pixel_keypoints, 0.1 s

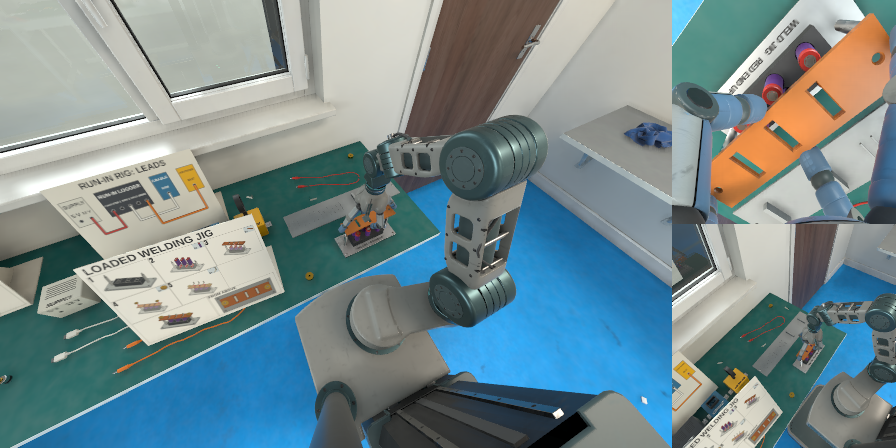R 115 -22 796, 0 53 85, -45 -75 47, 45, tips 0 -32 157, 107 0 151, 0 32 157, -107 0 151. Base. Head -23 57. Camera 767, 0 -54 -84

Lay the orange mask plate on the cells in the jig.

R535464496534504500527488492t500509497i494500504m500484494r505500503 E500500
